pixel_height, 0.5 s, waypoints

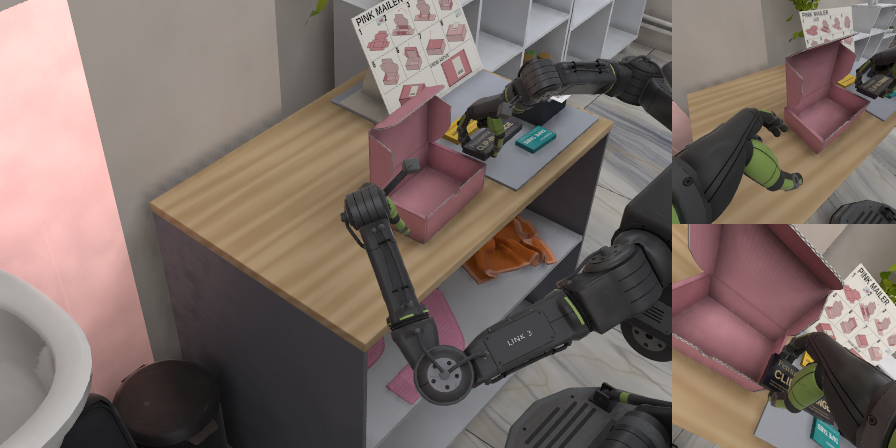R 293 1064 1461, 0 100 0, -79 0 62, 51, tips 15 14 124, 24 80 125, 6 80 126, -10 42 56, -22 42 51. L 92 1042 1205, 49 82 29, 51 0 -86, 69, tips 15 -4 124, 24 -89 125, 6 -89 125, -10 -40 66, -22 -39 60. Base. Camera 1175, -1 66 75, 100 1 0

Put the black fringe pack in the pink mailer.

R448174107500500500485t501513498i499494500m500493498r500500500l500500500 L391217132500500500501t500500500i500500500m500500500r500500500l500500500 B500500500
